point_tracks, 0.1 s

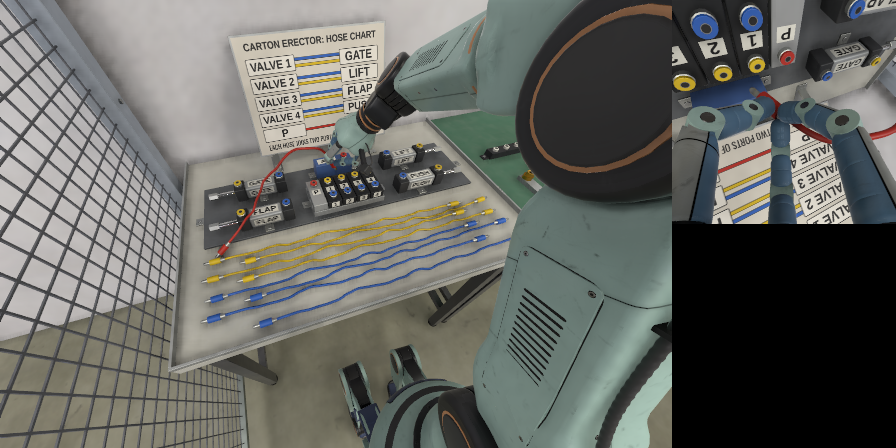R -11 -169 624, -51 27 82, -82 -46 -35, 8, tips 0 -18 147, 6 -1 143, -11 3 146. Base. Head -17 53. Camera 553, 0 -60 -80
0: (357.9, 129.5, 0.526)
1: (335.0, 159.9, 0.629)
2: (326.1, 153.9, 0.619)
3: (0.000, -0.018, 0.147)
4: (0.006, -0.001, 0.143)
5: (-0.011, 0.003, 0.146)
base: (0.000, 0.000, 0.000)
head: (-0.297, 0.923)

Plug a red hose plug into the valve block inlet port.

0: (346.0, 136.0, 0.543)
1: (319.9, 162.5, 0.639)
2: (312.5, 156.1, 0.629)
4: (-0.010, 0.000, 0.134)
5: (0.004, -0.001, 0.138)
